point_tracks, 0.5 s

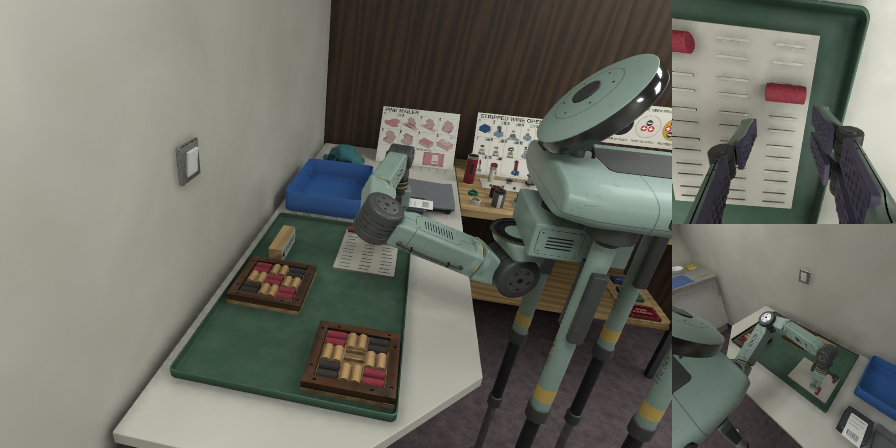R 178 17 1421, -6 89 46, 99 10 -5, 50. Base. Camera 741, 6 -88 -46
0: (394.8, 194.1, 1.366)
1: (379.3, 227.2, 1.423)
2: (401.2, 229.3, 1.420)
base: (0.000, 0.000, 0.000)

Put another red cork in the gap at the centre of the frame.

0: (395.1, 192.4, 1.385)
1: (379.8, 224.5, 1.446)
2: (401.4, 227.6, 1.436)
